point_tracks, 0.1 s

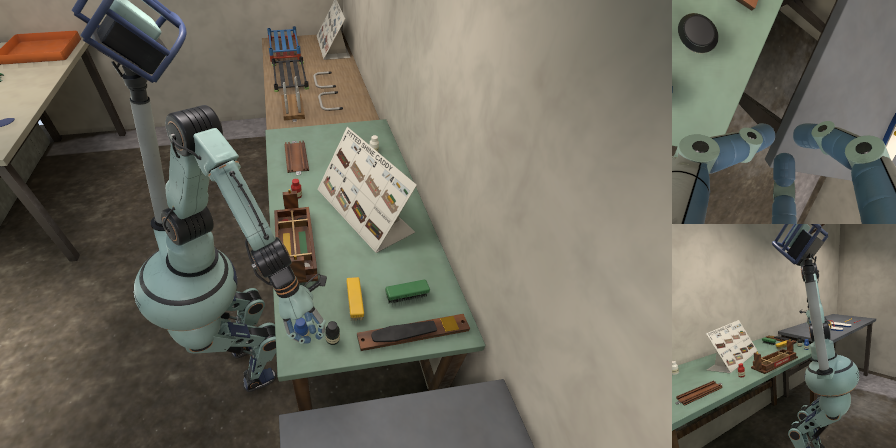R -62 286 1023, 35 83 43, 7 44 -90, 18, tips 0 -17 147, 15 9 147, -15 9 146. Base. Camera 1139, -1 -69 -73
0: (292.8, 298.3, 0.971)
1: (311.2, 327.9, 1.040)
2: (311.4, 337.9, 1.006)
3: (0.000, -0.017, 0.147)
4: (0.015, 0.009, 0.147)
5: (-0.015, 0.009, 0.146)
base: (0.000, 0.000, 0.000)

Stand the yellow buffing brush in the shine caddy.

0: (296.9, 291.6, 0.985)
1: (313.4, 317.2, 1.069)
2: (317.0, 333.5, 1.009)
3: (0.000, -0.036, 0.147)
4: (0.032, 0.018, 0.147)
5: (-0.032, 0.018, 0.146)
